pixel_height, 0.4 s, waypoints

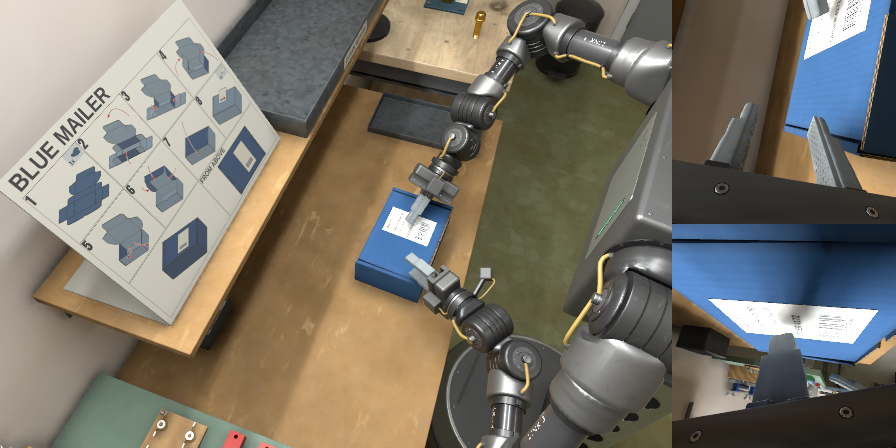R 181 969 733, -52 66 -54, 85 35 -39, 0. L 170 939 577, -57 23 79, 25 96 -10, 45. Base. Camera 1073, 0 80 59, 100 0 0

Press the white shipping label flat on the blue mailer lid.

R411221089500501500500 L396287151503525490505 B500500500
